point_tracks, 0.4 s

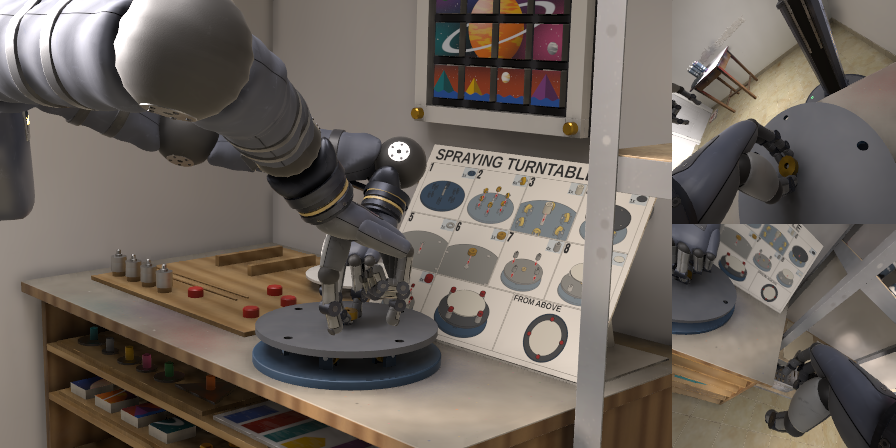R 31 99 1151, -1 98 18, 87 -8 48, 36, tips 15 12 124, 15 81 125, 6 44 74, -10 40 66, -21 39 59. L 16 118 1490, -1 98 18, 58 -14 80, 21, tips 14 -27 124, 24 -63 126, 6 -62 125, -10 -42 56, -22 -42 51. Base. Camera 461, 1 -98 -18
0: (365.9, 204.3, 1.130)
1: (341.0, 319.6, 1.138)
2: (386.5, 313.2, 1.165)
3: (0.015, 0.012, 0.124)
4: (0.015, 0.081, 0.125)
5: (0.006, 0.044, 0.074)
6: (-0.010, 0.040, 0.066)
7: (-0.021, 0.039, 0.059)
10: (347.6, 223.2, 1.469)
11: (354.8, 306.5, 1.507)
12: (337.7, 312.6, 1.474)
13: (0.014, -0.027, 0.124)
14: (0.024, -0.063, 0.126)
15: (0.006, -0.062, 0.125)
16: (-0.010, -0.042, 0.056)
17: (-0.022, -0.042, 0.051)
base: (0.000, 0.000, 0.000)

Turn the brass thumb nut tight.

0: (365.7, 204.2, 1.129)
1: (340.8, 319.4, 1.138)
2: (386.4, 313.0, 1.165)
3: (0.014, 0.012, 0.124)
4: (0.015, 0.082, 0.125)
7: (-0.021, 0.039, 0.060)
10: (347.1, 223.2, 1.468)
11: (353.3, 308.0, 1.498)
12: (337.8, 310.7, 1.483)
13: (0.016, -0.039, 0.122)
14: (0.023, -0.056, 0.124)
15: (0.006, -0.058, 0.123)
16: (-0.011, -0.042, 0.056)
17: (-0.021, -0.041, 0.052)
